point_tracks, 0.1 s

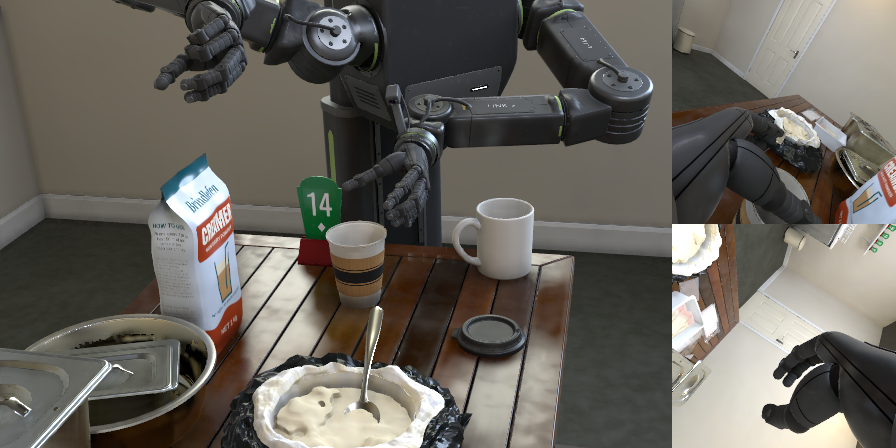R -159 -141 914, -58 57 -58, 79 25 -56, 27, tips 13 19 104, 20 59 106, 5 59 105, -9 33 55, -18 33 50. L 45 -37 1198, -79 52 -33, -53 -31 79, 81, tips 13 10 103, 18 -89 104, 3 -90 105, -11 -90 102, -24 -88 86. Camera 597, -6 -91 -40
0: (252.7, 30.8, 0.983)
1: (161.6, 80.4, 0.927)
2: (193.8, 87.9, 0.901)
3: (0.013, 0.019, 0.104)
4: (0.020, 0.059, 0.106)
5: (0.005, 0.059, 0.105)
6: (-0.009, 0.033, 0.055)
7: (-0.018, 0.033, 0.050)
10: (437.1, 150.7, 1.237)
11: (348.4, 184.4, 1.237)
12: (390.9, 206.2, 1.158)
13: (0.013, 0.010, 0.103)
14: (0.018, -0.089, 0.104)
15: (0.003, -0.090, 0.105)
16: (-0.011, -0.090, 0.102)
17: (-0.024, -0.088, 0.086)

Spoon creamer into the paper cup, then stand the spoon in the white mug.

0: (256.0, 34.1, 0.983)
1: (164.6, 78.3, 0.920)
2: (198.0, 86.6, 0.896)
3: (0.013, 0.020, 0.105)
5: (0.005, 0.058, 0.105)
